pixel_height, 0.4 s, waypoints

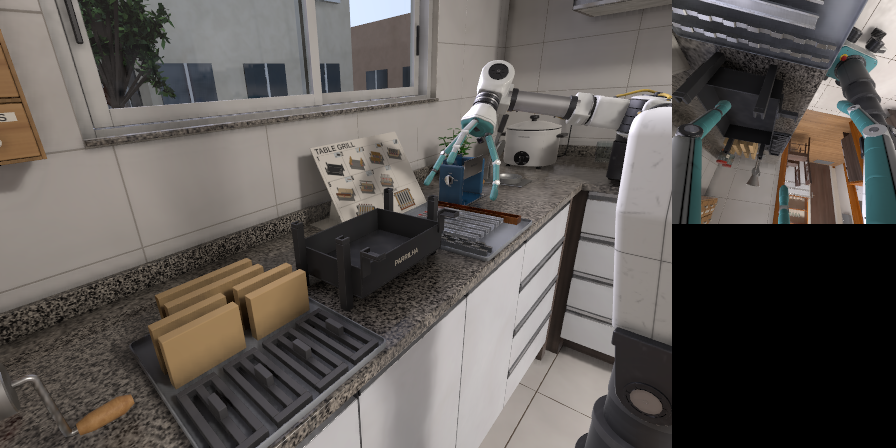R 277 218 825, -46 75 -48, 51 -22 -83, 175, tips 0 -96 200, 83 48 200, -83 48 200. Base. Camera 421, -2 35 94, 100 7 0

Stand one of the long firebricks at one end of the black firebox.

R442175209536475475500i500500500m500500500 B500500500
